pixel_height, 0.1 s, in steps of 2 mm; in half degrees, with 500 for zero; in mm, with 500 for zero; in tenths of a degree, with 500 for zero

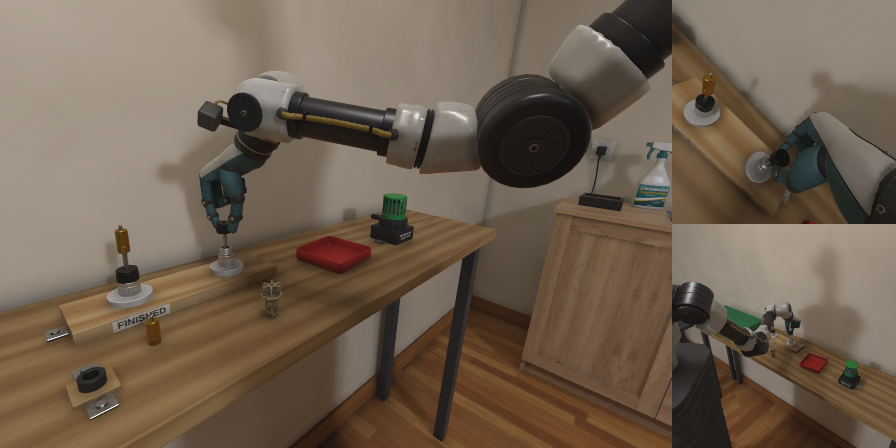R -182 162 527, 0 100 0, -86 0 51, 11, tips 15 29 124, 15 66 125, 6 45 63, -10 42 56, -22 42 51. Base. Camera 1068, 1 28 96, 100 -4 0

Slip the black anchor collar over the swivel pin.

R224225450500500500489t501509498i502491498m500500501r500500500l500500500 B500500500
